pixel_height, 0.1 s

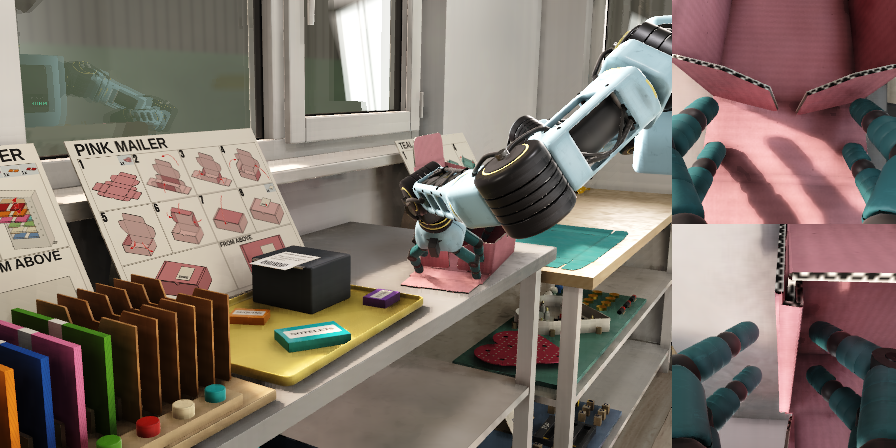R 312 297 1496, -39 90 19, -41 1 -91, 33, tips 19 -25 131, 19 25 131, -19 25 131, -19 -25 131. L 207 316 1267, 28 71 64, 92 0 -40, 89, tips 18 53 131, 19 -53 131, -19 -53 131, -19 53 131. Base. Camera 344, 0 19 98, 100 0 0

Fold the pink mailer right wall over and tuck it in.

R474227047513499519499i500500500m500500500r500499500 L448264023500500500501t500501500i500499500m500501500r500493501
